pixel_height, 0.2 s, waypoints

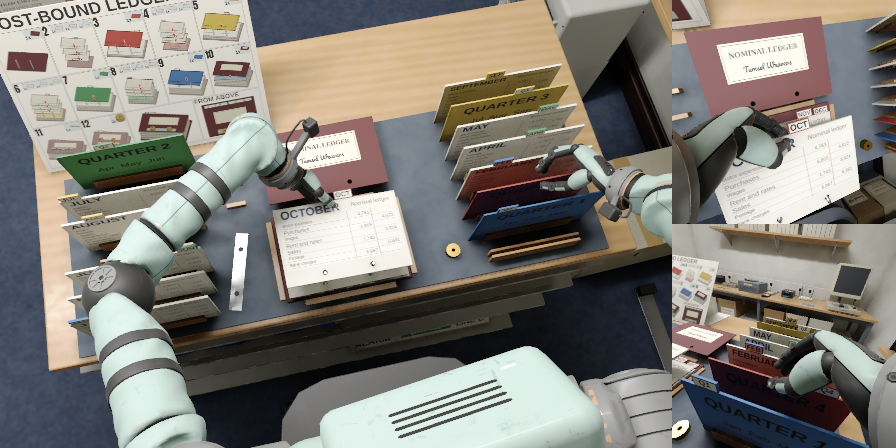R 345 977 420, -63 78 1, -12 -11 99, 13, tips 13 26 105, 17 53 105, 3 52 105. L 3 1033 386, 74 41 -53, 19 -89 -42, 0, tips 17 -47 96, 17 -57 106, 3 -53 106. Base. Camera 1132, 1 95 33, 100 -1 0

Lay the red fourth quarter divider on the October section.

R542179143500500500499t500500500m500500501 L331211078503500499500t501491494i501508498m500506497 B500500500
